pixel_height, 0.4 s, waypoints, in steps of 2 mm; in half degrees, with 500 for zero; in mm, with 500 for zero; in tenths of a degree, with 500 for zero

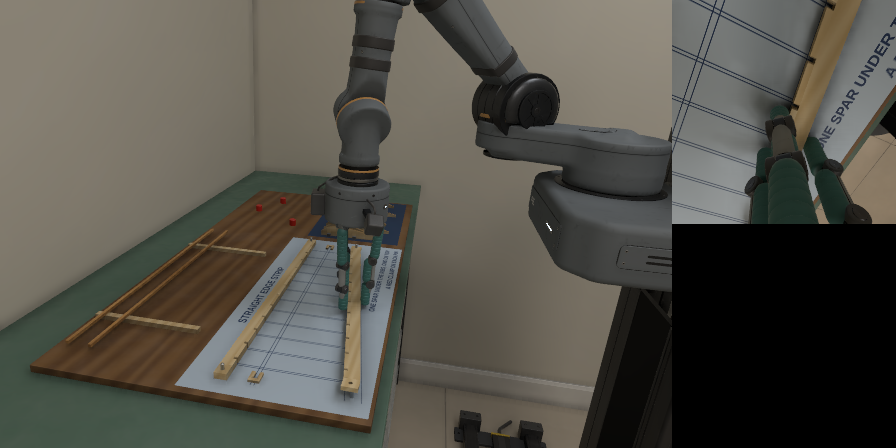R 41 390 729, 0 100 0, 54 1 84, 32. Base. Camera 1224, 1 34 94, 100 -4 0

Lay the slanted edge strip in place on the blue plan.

R351296416500500500495
